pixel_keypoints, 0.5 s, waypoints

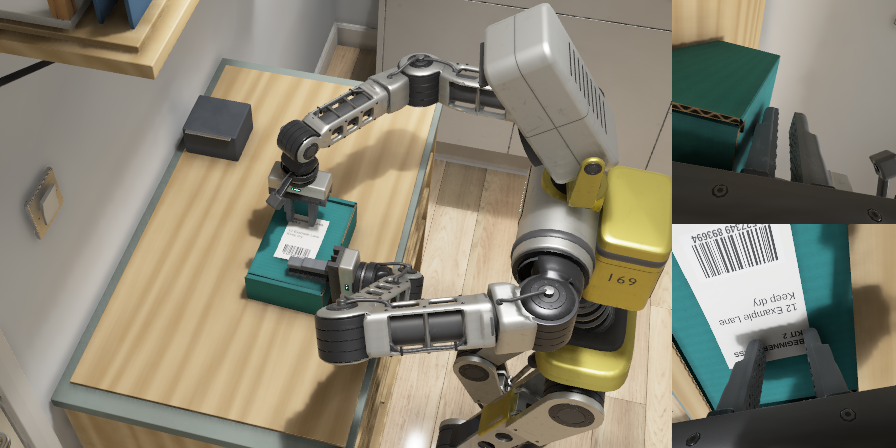R -67 -14 1765, -1 63 78, -96 -23 17, 34. L -75 78 1680, -95 -17 24, -8 -64 -76, 12. Base. Camera 1452, 0 -63 -78

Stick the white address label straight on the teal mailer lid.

R459438488476504489447494489 L512626492449603495452617495 B500500500
